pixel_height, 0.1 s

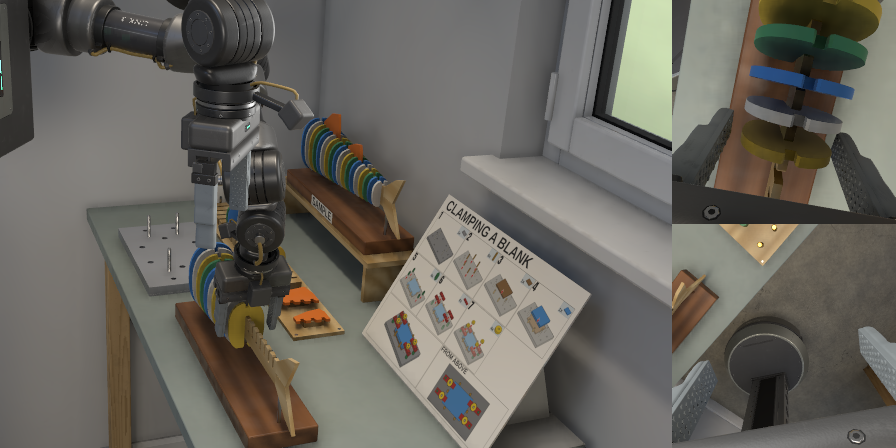R -99 393 995, 0 100 0, -19 0 -98, 110. L -96 727 1380, -10 96 25, 92 -1 39, 76. Base. Camera 835, 2 37 93, 100 -7 0

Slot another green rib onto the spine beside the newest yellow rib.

R222216442 L246306137 B500500500
